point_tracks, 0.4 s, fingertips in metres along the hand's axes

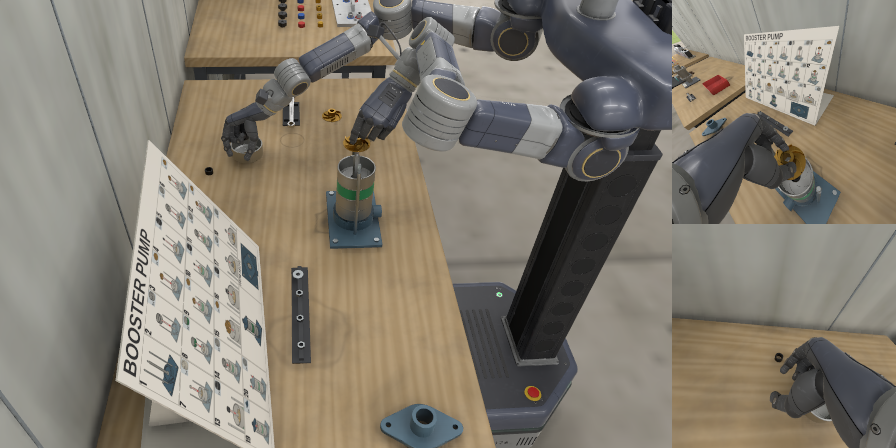R -245 -177 1439, -15 92 37, -94 -25 23, 19, tips 15 22 124, 15 68 125, 7 44 74, -10 40 66, -21 39 60. L 46 -187 1205, -37 53 77, 46 -61 64, 9, tips 16 -30 124, 16 -63 125, 7 -45 62, -10 -43 56, -22 -42 51. Base. Camera 959, 2 -71 -70
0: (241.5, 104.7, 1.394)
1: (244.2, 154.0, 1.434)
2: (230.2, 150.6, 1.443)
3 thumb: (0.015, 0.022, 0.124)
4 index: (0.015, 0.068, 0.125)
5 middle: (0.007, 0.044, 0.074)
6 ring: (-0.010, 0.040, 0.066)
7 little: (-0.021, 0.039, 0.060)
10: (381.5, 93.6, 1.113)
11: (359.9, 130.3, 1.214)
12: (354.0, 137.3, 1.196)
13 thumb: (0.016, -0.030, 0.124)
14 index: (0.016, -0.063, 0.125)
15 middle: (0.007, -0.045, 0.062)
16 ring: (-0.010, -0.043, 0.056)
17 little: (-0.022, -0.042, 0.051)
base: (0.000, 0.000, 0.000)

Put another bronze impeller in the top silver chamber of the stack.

0: (232.3, 109.9, 1.417)
1: (236.3, 158.2, 1.458)
2: (222.3, 155.3, 1.466)
3 thumb: (0.015, 0.023, 0.125)
4 index: (0.015, 0.070, 0.126)
5 middle: (0.006, 0.044, 0.074)
6 ring: (-0.009, 0.040, 0.066)
10: (381.5, 94.9, 1.117)
11: (359.2, 132.3, 1.215)
12: (355.0, 137.3, 1.202)
13 thumb: (0.017, -0.041, 0.122)
14 index: (0.017, -0.052, 0.122)
16 ring: (-0.010, -0.043, 0.055)
17 little: (-0.021, -0.041, 0.052)
